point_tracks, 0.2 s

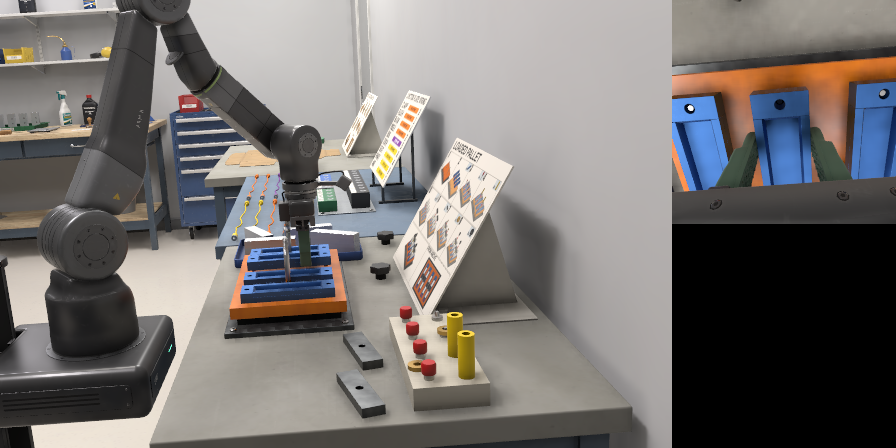R -61 64 1429, 6 97 23, 6 22 -97, 48. Base. Camera 454, -6 -97 -23
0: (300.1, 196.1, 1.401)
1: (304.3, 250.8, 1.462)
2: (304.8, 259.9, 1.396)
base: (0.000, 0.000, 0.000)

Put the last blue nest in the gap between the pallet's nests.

0: (300.4, 199.8, 1.403)
1: (304.4, 255.1, 1.458)
2: (304.8, 262.7, 1.403)
